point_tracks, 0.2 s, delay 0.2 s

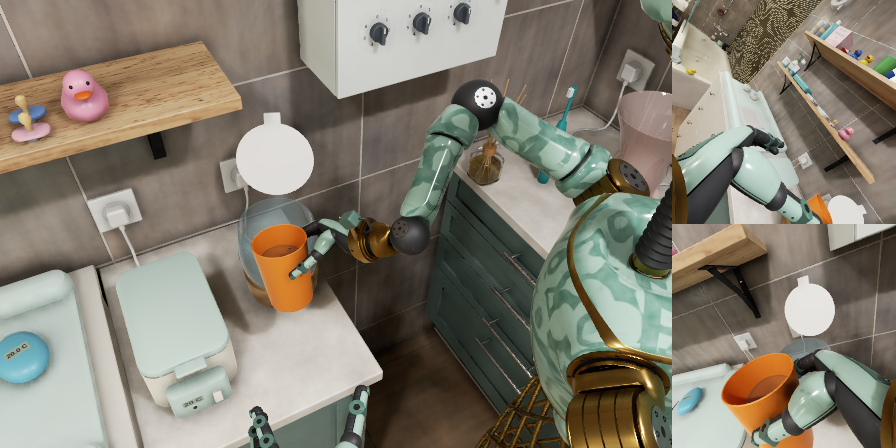R -68 51 846, -82 54 16, -20 -53 82, 70, tips 12 0 105, 17 84 106, 3 80 105. L -24 168 496, -10 -69 72, 96 -26 -12, 81, tips 13 10 103, 18 -89 104, 3 -89 105. Camera 872, 0 -71 -71
0: (354.9, 213.8, 0.828)
1: (295.0, 273.3, 0.810)
2: (287.6, 239.9, 0.883)
3: (0.012, 0.000, 0.105)
4: (0.017, 0.084, 0.106)
5: (0.003, 0.080, 0.105)
10: (318.6, 554.9, 0.409)
11: (361.6, 394.7, 0.490)
12: (256.8, 418.9, 0.502)
13: (0.013, 0.010, 0.103)
14: (0.018, -0.089, 0.104)
15: (0.003, -0.089, 0.105)

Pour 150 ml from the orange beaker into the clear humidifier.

0: (352.2, 202.1, 0.821)
1: (291.2, 258.9, 0.805)
2: (285.4, 233.5, 0.869)
3: (0.015, 0.019, 0.106)
4: (0.017, 0.075, 0.108)
5: (0.004, 0.071, 0.105)
10: (318.9, 555.2, 0.409)
11: (361.8, 394.9, 0.490)
12: (257.0, 419.1, 0.501)
